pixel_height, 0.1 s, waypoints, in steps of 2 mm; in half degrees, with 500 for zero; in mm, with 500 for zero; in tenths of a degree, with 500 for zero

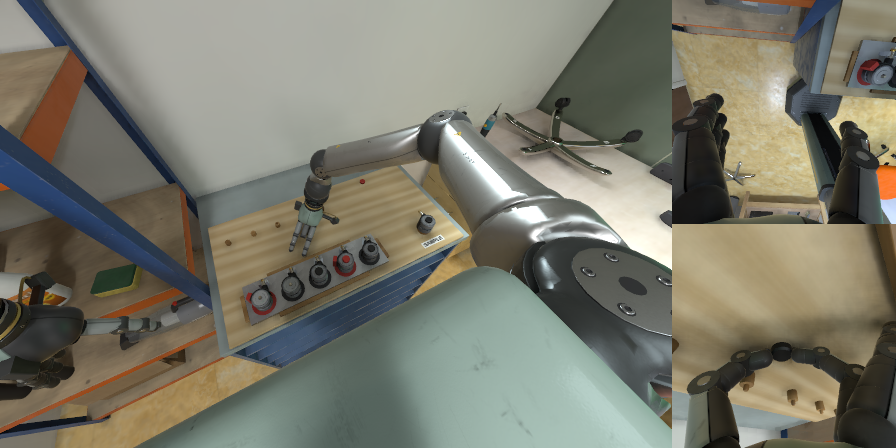R -107 685 464, -25 97 0, -23 -6 -97, 19, tips 0 -21 129, 23 101 130, 0 15 131, -23 101 130. L -408 445 55, 0 100 0, 90 0 43, 126, tips 0 76 145, 23 -74 147, 0 -74 147, -23 -74 147. Base. Camera 1550, 0 81 58, 100 0 0

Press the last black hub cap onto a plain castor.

R305228435500499500484t500503499i500494505m500495498r500496503 L102345552 B500500500
